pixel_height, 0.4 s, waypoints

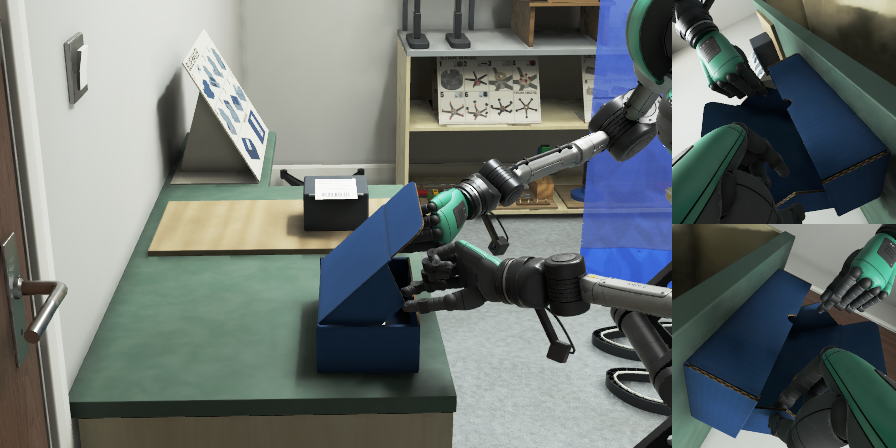R 77 582 1479, -97 26 1, -1 1 -100, 0, tips 16 38 123, 17 51 125, 6 45 63, -10 43 56, -22 42 51. L 98 575 1262, -96 27 1, 0 1 -100, 18, tips 15 -24 124, 15 -69 125, 7 -43 74, -10 -41 66, -21 -39 60. Base. Camera 682, 0 35 94, 100 1 0

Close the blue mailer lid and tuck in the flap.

R387243100500500500500t503511496i502490496m500499501r500499500l500500500 L447271140549488480499t500500500i500500500m500500500r500500499l500500500 B500500500
